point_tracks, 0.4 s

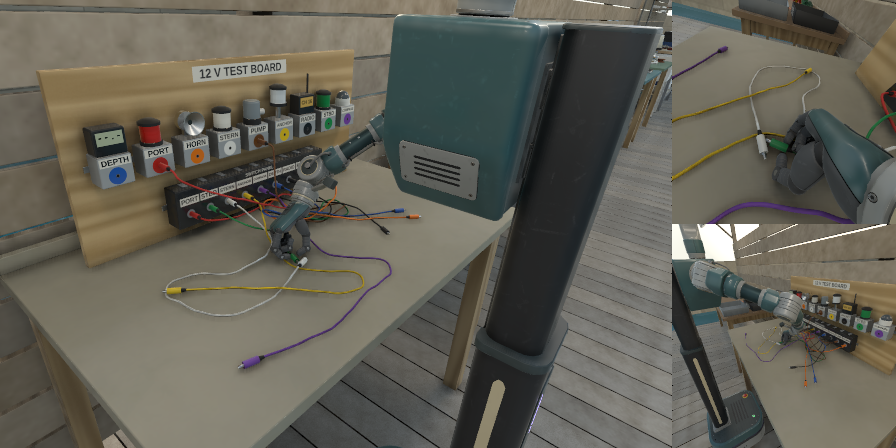R -102 85 1042, 16 98 13, -84 21 -50, 7, tips 18 31 106, 18 63 108, 6 43 75, -10 40 66, -21 39 60. Base. Camera 557, 5 -89 -46
0: (284.1, 209.4, 1.026)
1: (297.9, 256.7, 1.049)
2: (287.9, 259.4, 1.035)
3: (0.018, 0.031, 0.106)
4: (0.018, 0.063, 0.108)
5: (0.006, 0.043, 0.075)
6: (-0.010, 0.040, 0.066)
7: (-0.021, 0.039, 0.060)
base: (0.000, 0.000, 0.000)

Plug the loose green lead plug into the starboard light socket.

0: (284.2, 209.4, 1.026)
1: (297.1, 256.9, 1.047)
2: (289.0, 259.2, 1.036)
3: (0.018, 0.035, 0.106)
4: (0.018, 0.060, 0.107)
5: (0.006, 0.044, 0.074)
6: (-0.010, 0.041, 0.066)
